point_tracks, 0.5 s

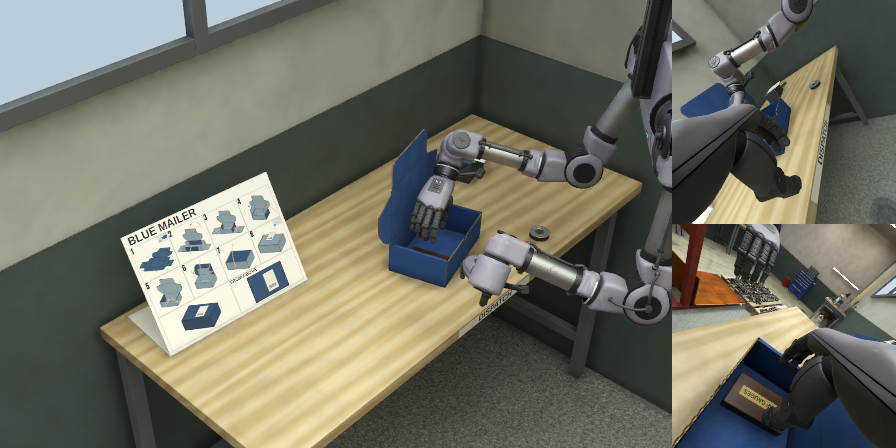R 259 17 2294, -7 88 47, -47 39 -79, 66, tips 16 7 124, 24 87 126, 5 87 125, -14 88 122, -36 86 110. L 341 156 2058, -2 64 76, -12 76 -64, 44, tips 15 -17 124, 23 -76 126, 5 -76 125, -13 -77 121, -34 -77 110. Base. Camera 1451, -1 -82 -58
0: (440.9, 188.1, 2.237)
1: (441.4, 223.3, 2.328)
2: (428.7, 236.3, 2.260)
3: (0.016, 0.007, 0.124)
4: (0.024, 0.087, 0.126)
5: (0.005, 0.087, 0.125)
6: (-0.014, 0.088, 0.122)
7: (-0.036, 0.086, 0.110)
10: (490.0, 258.6, 1.966)
11: (481.8, 301.4, 2.038)
12: (482.1, 279.3, 2.078)
13: (0.015, -0.017, 0.124)
14: (0.023, -0.076, 0.126)
15: (0.005, -0.076, 0.125)
16: (-0.013, -0.077, 0.121)
17: (-0.034, -0.077, 0.110)
base: (0.000, 0.000, 0.000)

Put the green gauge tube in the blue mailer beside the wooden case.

0: (461.7, 155.1, 2.276)
1: (464.9, 191.6, 2.364)
2: (444.1, 200.9, 2.308)
3: (0.015, 0.005, 0.124)
4: (0.024, 0.088, 0.126)
5: (0.005, 0.089, 0.125)
6: (-0.015, 0.089, 0.122)
7: (-0.036, 0.088, 0.110)
10: (490.1, 258.5, 1.966)
11: (481.8, 301.3, 2.038)
12: (482.2, 279.3, 2.079)
13: (0.015, -0.018, 0.124)
14: (0.023, -0.076, 0.125)
16: (-0.014, -0.077, 0.121)
17: (-0.035, -0.077, 0.110)
